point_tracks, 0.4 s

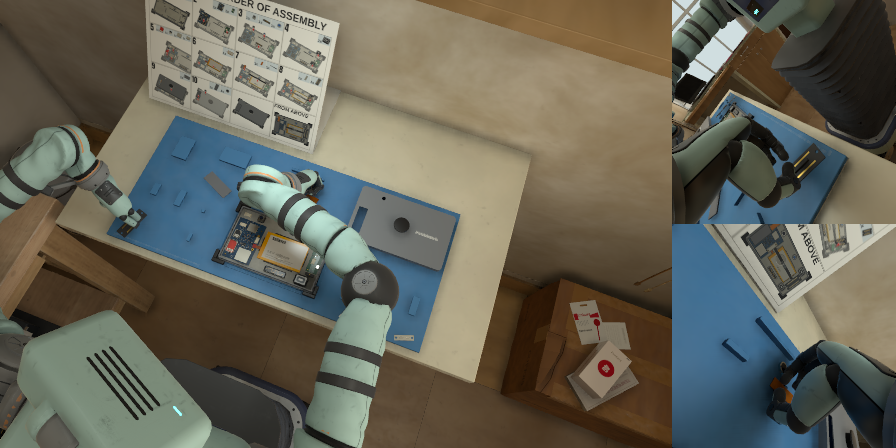R -54 -56 1079, 20 50 84, 59 -75 30, 1, tips 14 29 90, 15 48 91, 5 36 61. L -437 -10 1028, -3 37 93, -80 -57 20, 0, tips 15 -31 91, 16 -48 92, 5 -37 62. Base. Camera 996, 3 -36 -93
0: (296.5, 165.2, 0.978)
1: (307.9, 201.1, 1.076)
2: (313.7, 194.1, 1.082)
3: (0.014, 0.029, 0.090)
4: (0.015, 0.048, 0.091)
5: (0.005, 0.036, 0.061)
10: (105.4, 194.1, 0.916)
11: (125.1, 215.4, 1.030)
12: (131.8, 220.8, 1.026)
13: (0.015, -0.031, 0.091)
14: (0.016, -0.048, 0.092)
15: (0.005, -0.037, 0.062)
base: (0.000, 0.000, 0.000)

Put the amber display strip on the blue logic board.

0: (296.2, 162.4, 0.968)
1: (308.0, 198.8, 1.066)
2: (313.5, 192.1, 1.072)
3: (0.015, 0.033, 0.089)
4: (0.016, 0.043, 0.089)
5: (0.005, 0.036, 0.057)
10: (105.5, 194.1, 0.916)
11: (125.1, 215.3, 1.030)
12: (131.8, 220.8, 1.026)
13: (0.015, -0.030, 0.090)
